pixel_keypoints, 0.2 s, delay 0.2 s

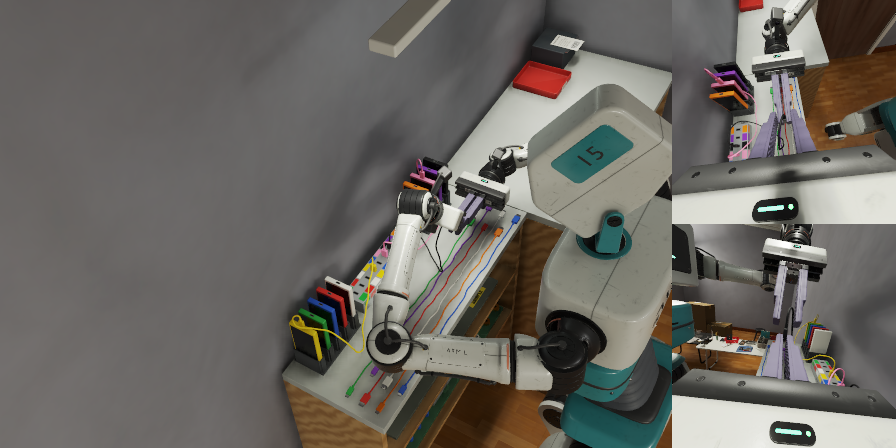R 287 8 1828, -56 65 -52, -83 -35 45, 6. L 275 -11 1789, 44 11 89, 83 34 -45, 25. Base. Camera 1544, -11 -68 -72

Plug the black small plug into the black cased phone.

R640457500621505501614502499 L601483508621494510613490504 B500500500
